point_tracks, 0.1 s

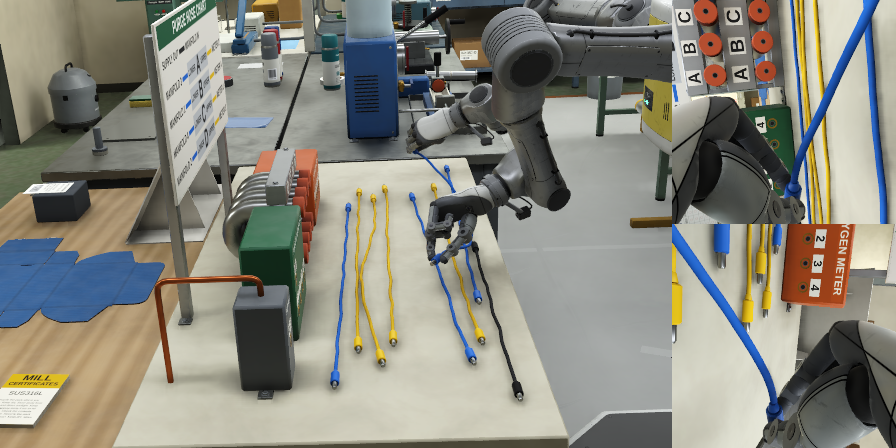R 205 -196 2182, -35 31 89, -88 21 -42, 1, tips 17 39 134, 18 62 135, 7 49 68, -11 46 60. L 190 57 1550, -39 82 -42, 86 16 -49, 1, tips 16 -37 134, 17 -61 135, 7 -49 67, -11 -47 60. Base. Camera 724, -5 -93 -37
0: (434.3, 129.1, 2.075)
1: (416.9, 147.2, 2.186)
2: (410.2, 148.5, 2.177)
3: (0.017, 0.039, 0.134)
4: (0.018, 0.062, 0.135)
5: (0.007, 0.049, 0.068)
6: (-0.011, 0.046, 0.060)
10: (458.3, 201.2, 1.600)
11: (442.5, 254.7, 1.545)
12: (432.0, 252.7, 1.555)
13: (0.016, -0.037, 0.134)
14: (0.017, -0.061, 0.135)
15: (0.007, -0.049, 0.067)
16: (-0.011, -0.047, 0.060)
base: (0.000, 0.000, 0.000)

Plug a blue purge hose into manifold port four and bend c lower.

0: (426.5, 131.6, 2.050)
1: (404.0, 151.3, 2.153)
2: (398.1, 152.9, 2.142)
3: (0.022, 0.070, 0.121)
4: (0.023, 0.032, 0.120)
5: (0.007, 0.049, 0.067)
10: (447.6, 201.8, 1.591)
11: (423.1, 254.7, 1.545)
12: (414.2, 252.2, 1.558)
13: (0.020, -0.068, 0.121)
14: (0.023, -0.031, 0.121)
15: (0.007, -0.049, 0.068)
